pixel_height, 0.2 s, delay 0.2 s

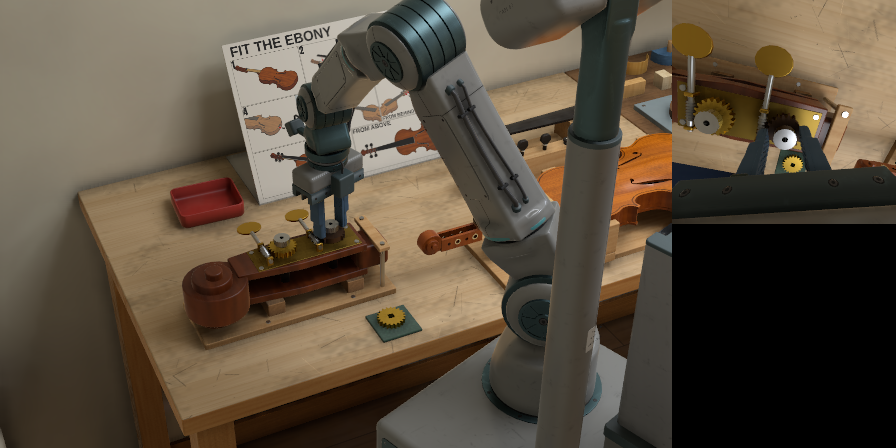R -39 1041 1483, 0 100 1, 74 -1 67, 35. Base. Camera 1173, -2 57 82, 100 3 0

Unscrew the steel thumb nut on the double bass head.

R329223132500516500465 B500500500
